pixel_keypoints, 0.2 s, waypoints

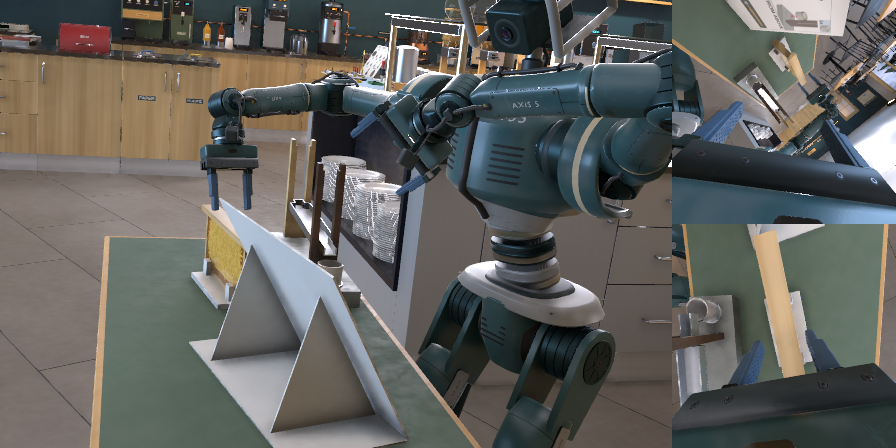R -215 -41 1681, 6 100 -6, -90 2 -43, 58. L 74 -104 1324, -50 34 79, -62 -79 -5, 109. Base. Camera 598, 9 -96 -26

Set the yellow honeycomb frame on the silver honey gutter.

R393394501 L588355500 B500500500
